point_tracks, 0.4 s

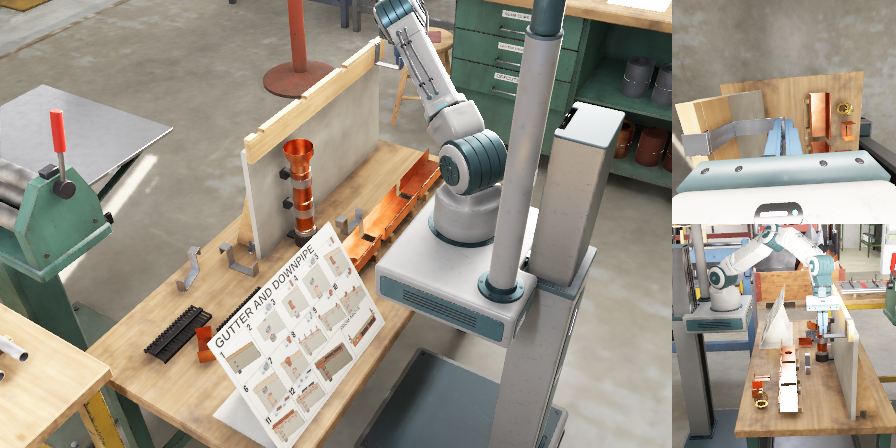R 191 -480 1917, 11 68 72, 85 32 -43, 4. Base. Camera 1211, -4 -77 -64
0: (398.5, 22.4, 1.830)
1: (396.6, 58.5, 1.922)
2: (403.7, 60.2, 1.912)
base: (0.000, 0.000, 0.000)

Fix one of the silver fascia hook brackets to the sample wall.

0: (396.8, 26.9, 1.830)
1: (397.4, 60.4, 1.928)
2: (403.5, 61.8, 1.919)
